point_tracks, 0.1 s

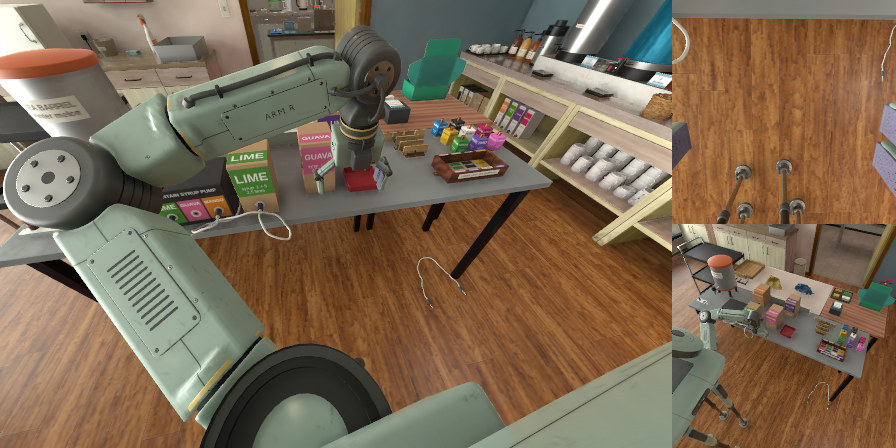R 32 -84 507, -4 51 86, 98 -15 13, 120. Base. Camera 1327, 0 -68 -74
0: (355.2, 142.8, 0.404)
1: (318.6, 190.1, 0.498)
2: (378.7, 181.9, 0.516)
base: (0.000, 0.000, 0.000)

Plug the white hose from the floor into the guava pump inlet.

0: (355.5, 142.7, 0.404)
1: (318.9, 190.0, 0.498)
2: (378.8, 181.9, 0.517)
base: (-0.002, -0.014, 0.001)
